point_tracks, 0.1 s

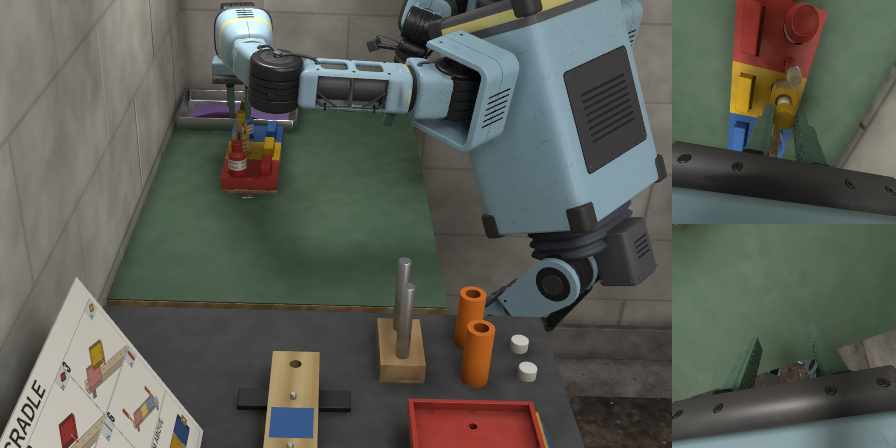R 118 -242 1921, -29 81 51, 15 -49 86, 54. L -210 -244 1916, -4 87 50, -100 -3 -2, 23. Base. Camera 898, 3 -86 -50
0: (406.4, 63.9, 1.859)
1: (386.9, 119.7, 1.889)
2: (390.1, 106.7, 1.953)
10: (238.0, 59.1, 1.856)
11: (229.2, 111.3, 1.915)
12: (248.9, 111.9, 1.916)
base: (0.000, 0.000, 0.000)

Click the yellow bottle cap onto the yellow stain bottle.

10: (238.0, 60.0, 1.857)
11: (234.4, 112.3, 1.916)
12: (243.8, 112.6, 1.917)
